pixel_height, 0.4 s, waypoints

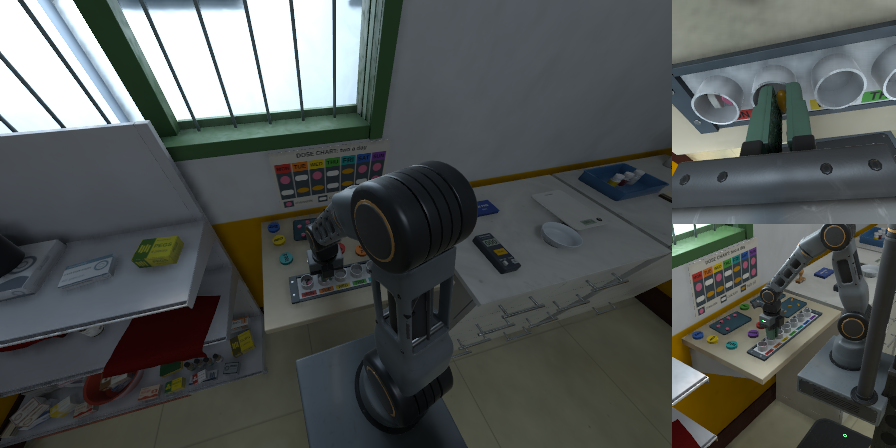R -30 606 366, 1 100 0, 97 -1 24, 9. Base. Camera 649, 0 72 69, 100 0 0

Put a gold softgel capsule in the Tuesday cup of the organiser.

R325273042499500500515 B500500500
